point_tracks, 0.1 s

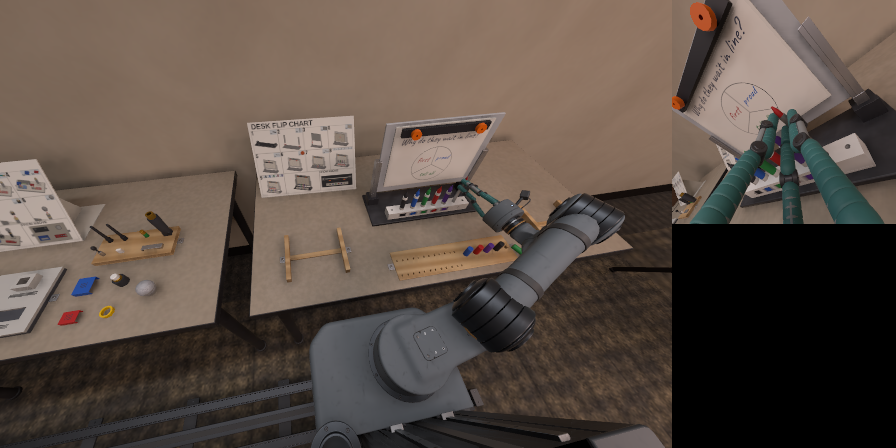R 476 -146 850, -43 -71 55, 90 -31 30, 18. Base. Camera 734, 0 -61 -79
0: (489.8, 205.4, 0.784)
1: (459.9, 185.0, 0.845)
2: (467.3, 182.3, 0.856)
base: (0.000, 0.000, 0.000)

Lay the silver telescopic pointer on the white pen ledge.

0: (488.4, 207.0, 0.791)
1: (460.6, 186.0, 0.854)
2: (464.6, 184.6, 0.860)
